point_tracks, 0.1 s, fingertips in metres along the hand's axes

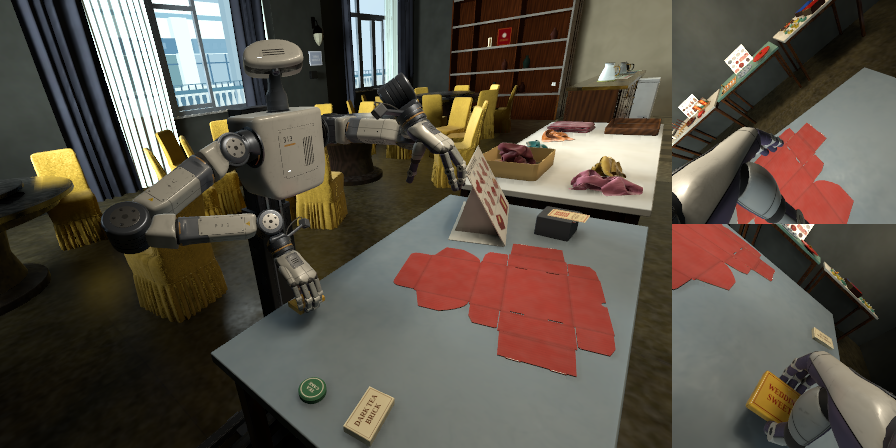R -76 200 905, 8 91 40, 69 24 -68, 50, tips 16 12 124, 21 78 125, 4 77 125, -13 77 121, -27 73 109. L 225 -99 797, 8 91 40, -75 -21 63, 96, tips 15 12 123, 21 -106 124, 4 -106 125, -13 -107 122, -28 -104 102. Base. Camera 597, -8 -91 -40
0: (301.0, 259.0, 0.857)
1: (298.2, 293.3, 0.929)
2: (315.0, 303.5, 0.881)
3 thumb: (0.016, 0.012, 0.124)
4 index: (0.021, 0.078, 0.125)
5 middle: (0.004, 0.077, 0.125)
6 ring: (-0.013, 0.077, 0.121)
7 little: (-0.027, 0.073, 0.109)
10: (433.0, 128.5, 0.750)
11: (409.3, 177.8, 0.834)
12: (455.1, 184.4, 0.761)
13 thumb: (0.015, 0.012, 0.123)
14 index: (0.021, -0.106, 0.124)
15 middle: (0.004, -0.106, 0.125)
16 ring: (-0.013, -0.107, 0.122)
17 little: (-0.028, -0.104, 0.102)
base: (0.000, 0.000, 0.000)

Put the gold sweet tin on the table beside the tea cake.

0: (292.3, 258.9, 0.820)
1: (290.7, 296.4, 0.884)
2: (306.4, 303.4, 0.852)
3 thumb: (0.016, 0.027, 0.122)
4 index: (0.021, 0.069, 0.124)
5 middle: (0.004, 0.072, 0.124)
6 ring: (-0.013, 0.076, 0.122)
10: (432.8, 128.5, 0.749)
11: (409.1, 177.7, 0.834)
12: (454.9, 184.3, 0.761)
